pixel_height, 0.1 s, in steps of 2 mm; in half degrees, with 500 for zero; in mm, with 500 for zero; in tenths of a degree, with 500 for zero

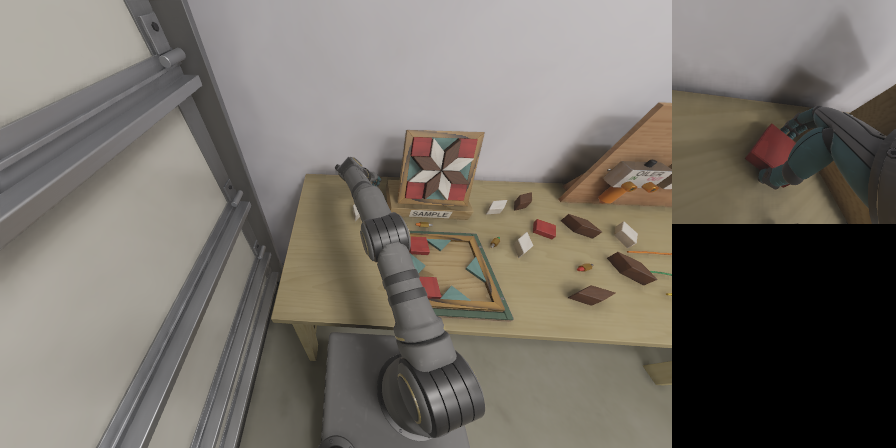R 127 592 686, 1 98 20, 82 -13 56, 55, tips 13 5 104, 18 73 105, 4 73 106. Base. Camera 1459, 0 76 65, 100 0 0

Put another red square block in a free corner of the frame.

R367187436500500500483t500514500i500493500m500495499 B500500500
